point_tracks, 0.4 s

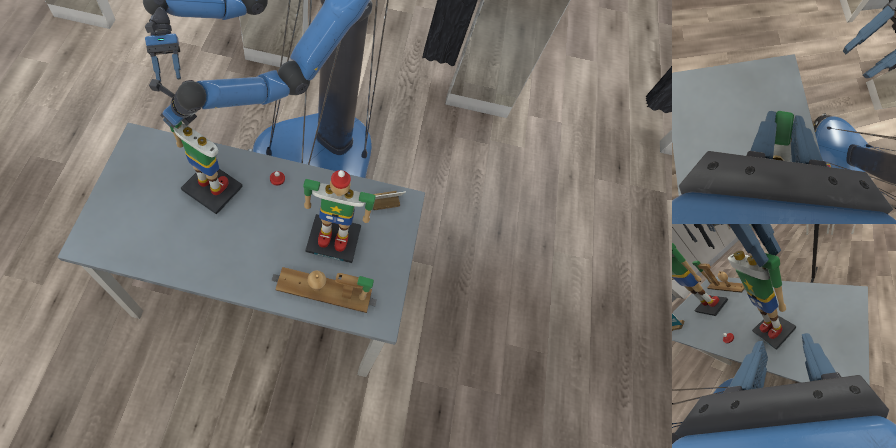R -530 -467 1695, 13 98 14, -98 15 -13, 50. L -483 -314 1584, -49 8 87, 58 -71 39, 25. Base. Camera 1637, 5 -45 -89
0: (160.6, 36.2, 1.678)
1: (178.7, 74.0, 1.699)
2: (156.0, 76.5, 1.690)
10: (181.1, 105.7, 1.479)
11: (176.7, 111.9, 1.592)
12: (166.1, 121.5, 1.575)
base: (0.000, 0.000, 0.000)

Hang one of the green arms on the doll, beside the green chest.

0: (160.6, 36.2, 1.678)
1: (178.6, 74.0, 1.699)
2: (156.0, 76.6, 1.690)
10: (181.1, 106.4, 1.482)
11: (173.8, 115.2, 1.590)
12: (169.1, 119.5, 1.582)
